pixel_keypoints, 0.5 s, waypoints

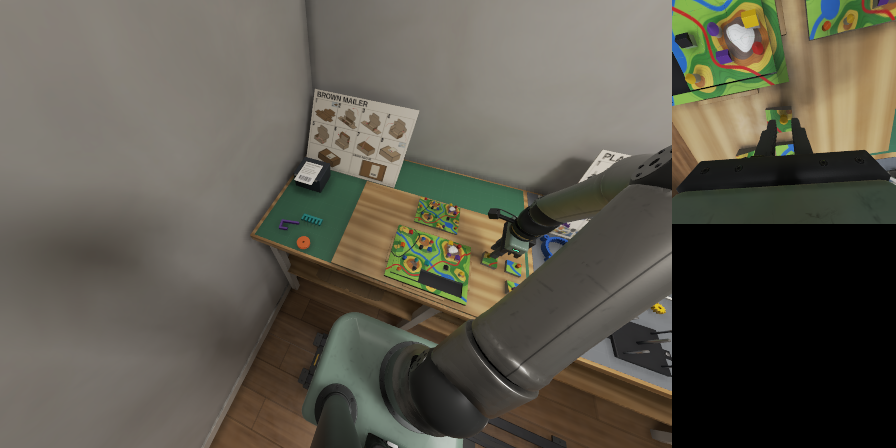R 518 89 728, 0 55 84, 47 -74 48, 21. Base. Camera 724, 0 -55 -84

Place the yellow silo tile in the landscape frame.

R678517527 B500500500
